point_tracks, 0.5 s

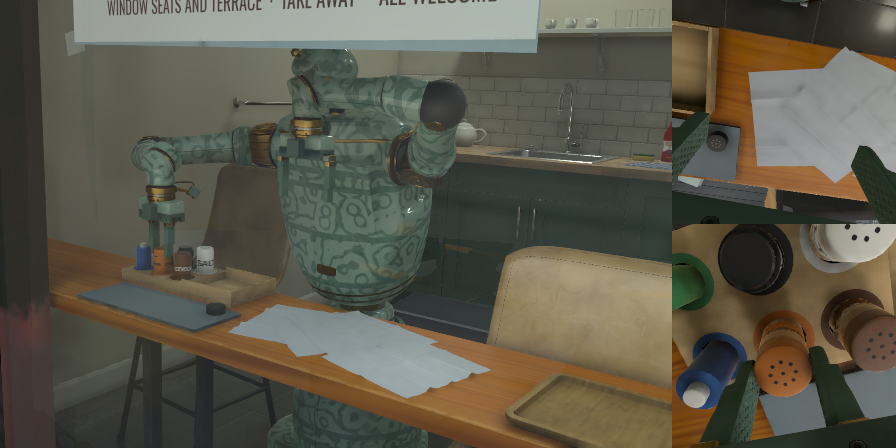R -410 61 1691, -4 98 19, 79 15 -60, 39. L -64 -65 1492, -4 98 19, 79 14 -60, 110. Base. Camera 474, 4 -98 -19
0: (160.5, 198.6, 1.668)
1: (152.9, 246.7, 1.708)
2: (169.0, 251.0, 1.673)
10: (305.9, 133.9, 1.469)
11: (328.8, 195.7, 1.453)
12: (281.1, 188.3, 1.530)
base: (0.000, 0.000, 0.000)

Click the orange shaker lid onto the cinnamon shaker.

0: (160.6, 203.8, 1.670)
1: (154.4, 252.1, 1.708)
2: (167.8, 255.8, 1.679)
10: (305.7, 134.1, 1.469)
11: (328.6, 195.9, 1.453)
12: (280.8, 188.5, 1.530)
